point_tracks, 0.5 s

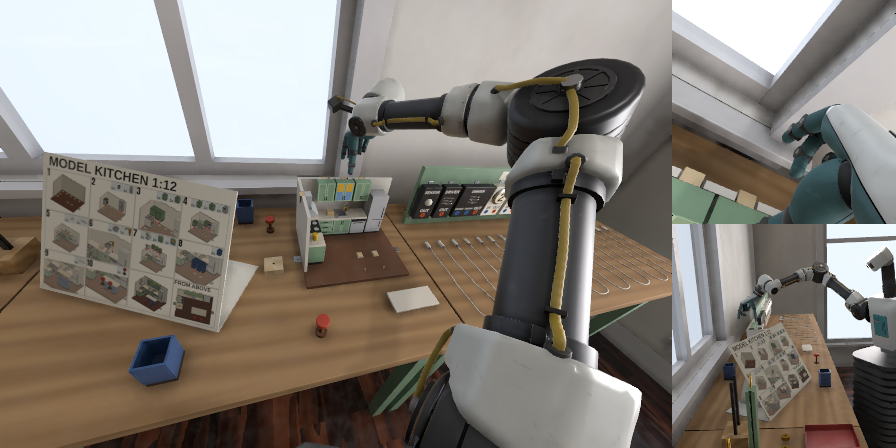R 35 -187 680, -19 75 63, -15 -66 74, 63, tips 15 -1 126, 19 97 126, 5 59 111, -10 40 66, -22 39 59. Base. Head -45 30. Camera 503, 13 -79 -61
0: (356.5, 120.1, 0.604)
1: (349.4, 167.8, 0.649)
2: (344.1, 155.4, 0.711)
3: (0.015, -0.001, 0.126)
4: (0.019, 0.097, 0.126)
5: (0.005, 0.059, 0.111)
6: (-0.010, 0.040, 0.066)
7: (-0.022, 0.039, 0.059)
base: (0.000, 0.000, 0.000)
head: (-0.787, 0.523)

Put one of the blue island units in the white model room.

0: (356.6, 120.1, 0.604)
1: (350.6, 170.6, 0.637)
2: (343.3, 153.2, 0.723)
3: (0.015, -0.012, 0.123)
4: (0.024, 0.105, 0.124)
5: (0.007, 0.106, 0.125)
7: (-0.021, 0.039, 0.059)
